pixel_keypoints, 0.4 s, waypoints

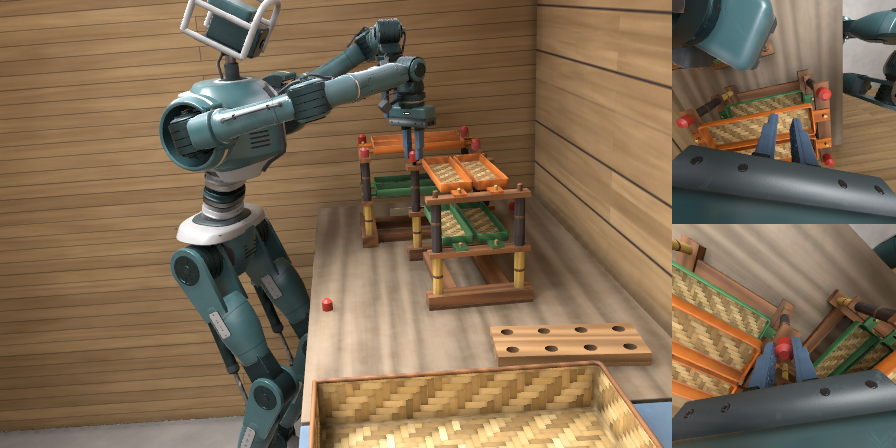R 195 -176 1745, 8 95 31, -74 -16 66, 22. L 148 -292 1838, 8 95 32, -90 -7 42, 18. Base. Camera 1478, -8 -95 -31

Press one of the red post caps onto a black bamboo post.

R574330502580401506574400498 L552265500 B500500500
